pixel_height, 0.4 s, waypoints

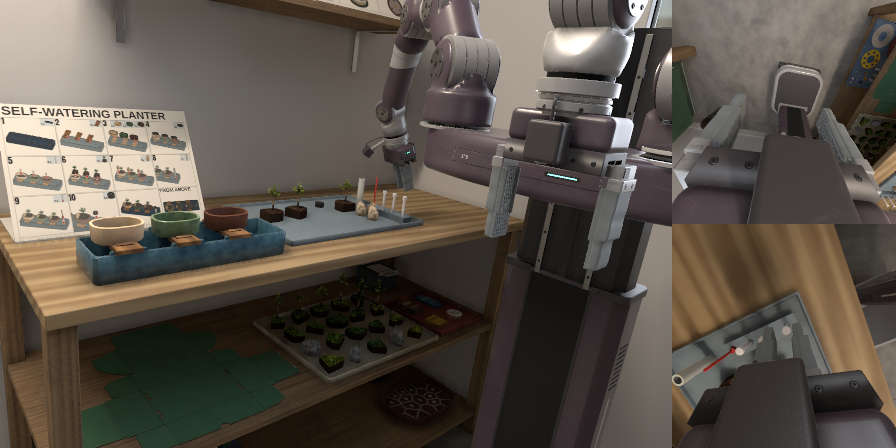R 227 264 1419, 33 93 16, 44 0 -90, 23. L 219 128 472, 0 100 0, -65 0 76, 94. Base. Camera 380, 3 27 96, 99 -10 0

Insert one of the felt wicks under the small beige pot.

R403194085501500499500 L543238252500500500500 B500500500
